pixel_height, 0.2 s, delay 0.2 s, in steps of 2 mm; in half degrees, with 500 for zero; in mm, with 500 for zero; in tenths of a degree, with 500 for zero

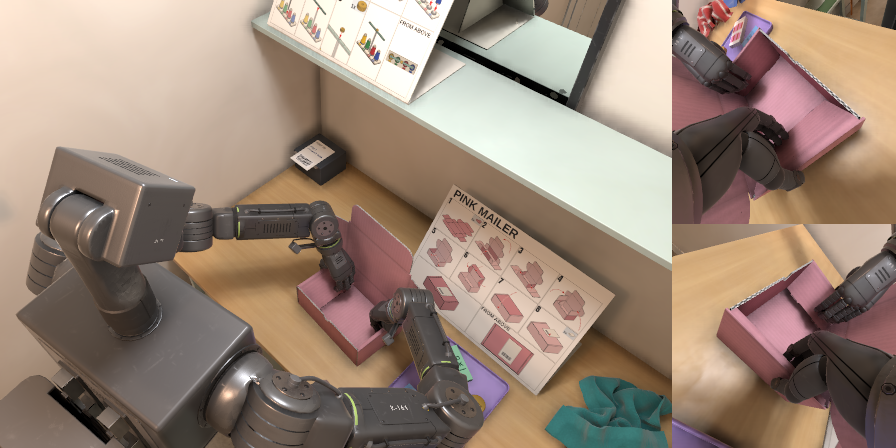R 117 1160 634, 19 97 -12, -66 22 72, 4, tips 14 30 103, 20 47 103, 4 48 103, -11 46 102, -23 48 91. L -14 1146 782, -18 94 30, -63 -34 70, 46, tips 12 -9 104, 18 -68 105, 3 -68 105, -10 -68 102, -24 -70 92. Base. Camera 2052, 0 77 64, 100 0 0

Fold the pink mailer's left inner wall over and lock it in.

R385332446500500500496t502526488i496484492m500499500r500499500l500499500 L330279449508500507481t501491500i500504500m500503500r500504500l500506500 B500500500
